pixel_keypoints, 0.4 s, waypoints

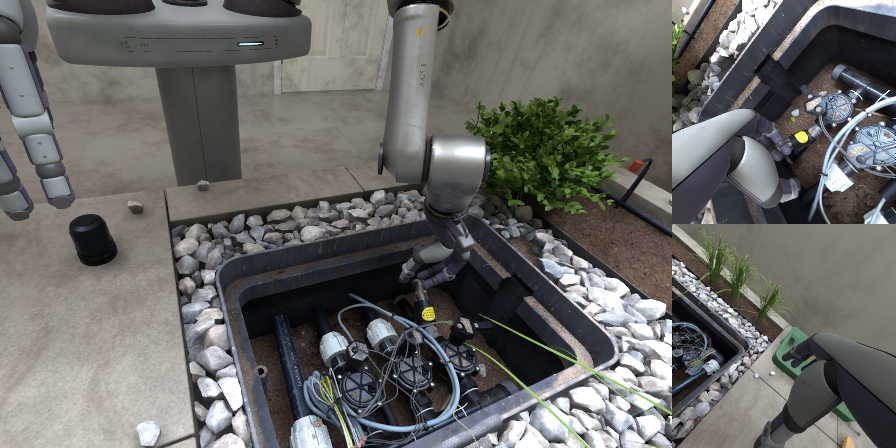R -224 -57 270, -11 77 63, 50 59 -63, 106, tips 16 -12 136, 28 115 137, 6 116 138, -18 116 134. L 146 97 651, -52 66 55, -82 -18 -55, 36, tips 16 -25 136, 25 -78 138, 5 -78 138, -11 -31 88. Camera 967, 11 -77 -63

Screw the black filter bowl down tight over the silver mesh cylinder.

R126112500 L631538589580589604602591592t500500500i500500500m500501500r500500500
